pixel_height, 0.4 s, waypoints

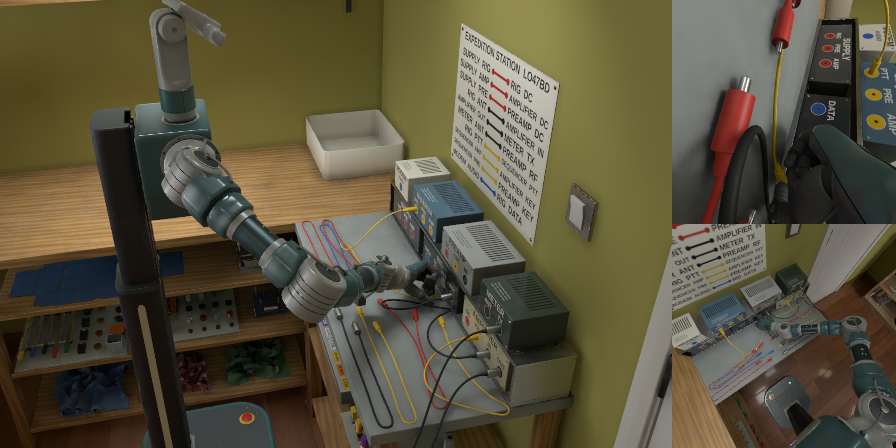R 240 1021 1360, 77 62 -11, 14 0 99, 10, tips 17 29 106, 18 64 108, 6 44 74, -10 40 66, -22 39 60. Base. Camera 1031, -1 51 86, 100 1 0

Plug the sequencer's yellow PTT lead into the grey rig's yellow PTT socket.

R434299001500500500501t500500500i500500500m500500500r500500500l500500500 B500500500
